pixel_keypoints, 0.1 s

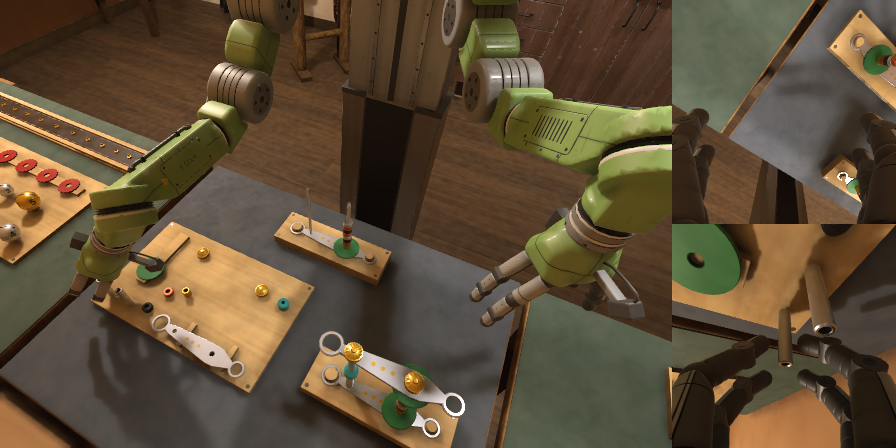R -455 105 705, -58 51 63, -1 77 -64, 24, tips 18 -20 147, 18 20 147, -18 20 147, -18 -20 147. L 273 103 514, -1 64 77, -99 12 -11, 126, tips 18 74 147, 18 -74 147, -18 -74 147, -18 74 147. Base. Camera 1540, 1 -64 -77

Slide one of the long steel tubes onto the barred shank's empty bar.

R274541510266572506258598512t500501499i500500500m500500500r500500499 L740534500
